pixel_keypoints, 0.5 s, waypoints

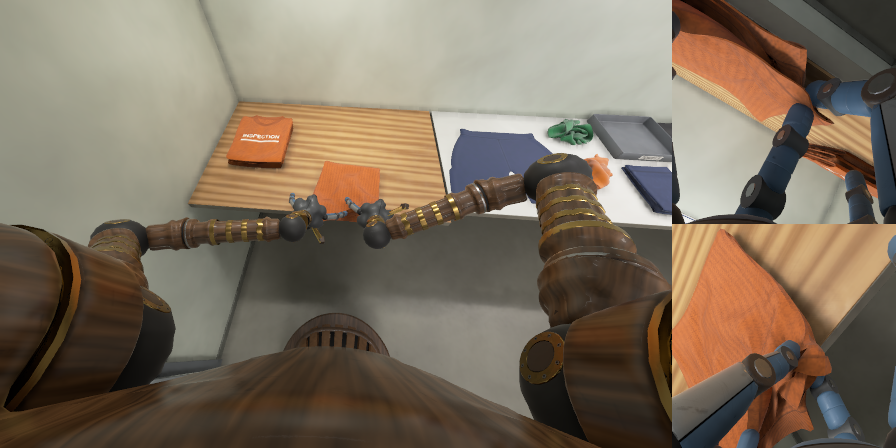R 157 -64 920, 13 -34 93, -28 89 36, 4, tips 0 9 174, 116 0 177, 0 32 176, -116 0 177. L -74 -81 929, 20 -33 92, -28 88 38, 0, tips 0 38 178, 116 0 177, 0 21 166, -115 0 177. Base. Head 5 60. Camera 1631, 0 -50 -87

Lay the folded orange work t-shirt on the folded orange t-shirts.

R538487493538471496537475491t500515489i500500500m500474486r500500500 L472480494481471494482464494t500480490i501500499m499512489r500500501 B500500500
